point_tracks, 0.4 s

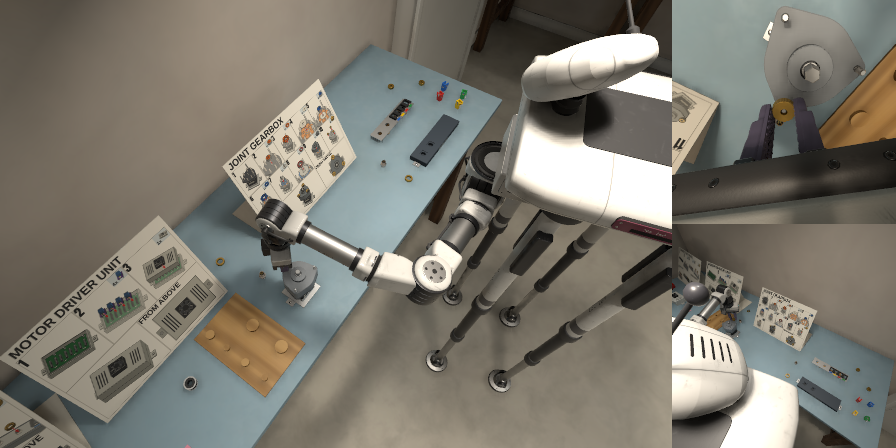R -138 103 1116, -1 53 85, 15 84 -52, 22. Base. Camera 1968, -1 -53 -85
0: (278.2, 239.3, 1.014)
1: (282.3, 254.8, 1.127)
2: (283.6, 268.8, 1.105)
base: (0.000, 0.000, 0.000)

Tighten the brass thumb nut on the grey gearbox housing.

0: (278.6, 238.7, 1.014)
1: (283.4, 251.8, 1.131)
2: (283.1, 271.0, 1.101)
